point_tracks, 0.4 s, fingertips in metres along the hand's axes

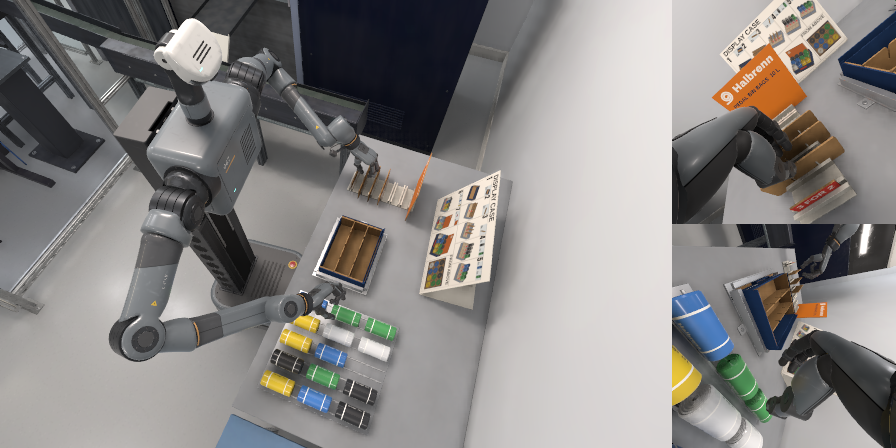R -2 259 1156, 59 59 56, 37 -81 46, 50, tips 17 14 124, 27 80 125, 6 80 125, -13 41 67. L 119 -206 1467, 7 50 86, -92 -30 24, 17, tips 17 -30 124, 25 -63 125, 6 -63 124, -13 -40 67. Base. Camera 1275, 2 -48 -88
0: (310.6, 286.5, 1.089)
1: (330.2, 315.5, 1.140)
2: (338.6, 295.1, 1.172)
3 thumb: (0.017, 0.014, 0.124)
4 index: (0.027, 0.080, 0.125)
5 middle: (0.006, 0.080, 0.125)
6 ring: (-0.013, 0.041, 0.067)
10: (365.0, 151.2, 1.363)
11: (360.6, 170.2, 1.471)
12: (369.2, 172.6, 1.462)
13 thumb: (0.017, -0.030, 0.124)
14 index: (0.025, -0.063, 0.125)
15 middle: (0.006, -0.063, 0.124)
16 ring: (-0.013, -0.040, 0.067)
base: (0.000, 0.000, 0.000)

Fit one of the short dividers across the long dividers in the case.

0: (310.6, 286.4, 1.089)
1: (330.2, 315.4, 1.139)
2: (338.6, 295.1, 1.171)
3 thumb: (0.017, 0.013, 0.124)
10: (365.0, 152.0, 1.368)
11: (360.6, 170.8, 1.476)
12: (369.3, 173.3, 1.467)
14 index: (0.025, -0.064, 0.124)
